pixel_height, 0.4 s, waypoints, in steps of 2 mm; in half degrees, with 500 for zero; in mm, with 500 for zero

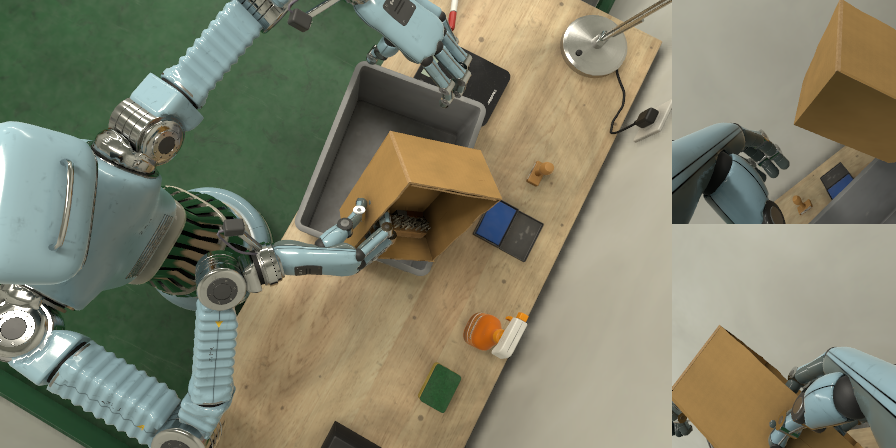R 54 677 114, 35 36 87, 94 -9 -34, 0, tips 17 79 124, 24 96 127, 6 93 126, -11 91 121, -27 94 106. L 121 662 320, 0 100 0, -87 0 49, 108, tips 16 -23 126, 25 -155 127, 7 -155 127, -11 -156 122, -28 -156 103. Camera 1877, 1 99 13, 100 -1 0

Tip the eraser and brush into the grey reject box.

R360190594534492501500t500508497i499489495m500497498r500499500l500501501 L409077608
